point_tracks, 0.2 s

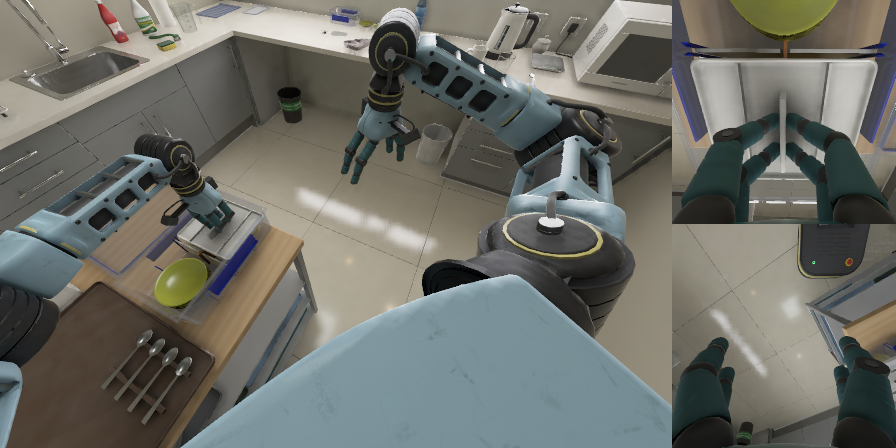R 85 -140 510, 0 56 83, -83 46 -31, 112, tips 19 -66 131, 19 66 131, -19 66 131, -19 -66 131. L -309 -4 593, 1 55 83, -91 -34 24, 1, tips 19 7 131, 19 -10 131, -19 -9 131, -19 8 131. Base. Camera 577, 0 -55 -83
0: (381.5, 110.1, 0.410)
1: (394.2, 151.1, 0.530)
2: (348.8, 172.7, 0.489)
3: (0.019, -0.066, 0.131)
4: (0.019, 0.066, 0.131)
5: (-0.019, 0.066, 0.131)
6: (-0.019, -0.066, 0.131)
10: (194.3, 190.8, 0.493)
11: (215.2, 220.0, 0.596)
12: (221.4, 222.7, 0.591)
13: (0.019, 0.007, 0.131)
14: (0.019, -0.010, 0.131)
15: (-0.019, -0.009, 0.131)
16: (-0.019, 0.008, 0.131)
base: (0.000, 0.000, 0.000)

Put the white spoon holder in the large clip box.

0: (381.5, 110.0, 0.410)
1: (394.1, 151.1, 0.530)
2: (348.8, 172.7, 0.489)
10: (193.9, 189.9, 0.492)
11: (214.0, 218.9, 0.595)
12: (222.1, 222.4, 0.588)
13: (0.019, 0.011, 0.131)
14: (0.019, -0.014, 0.131)
15: (-0.019, -0.013, 0.131)
16: (-0.019, 0.012, 0.131)
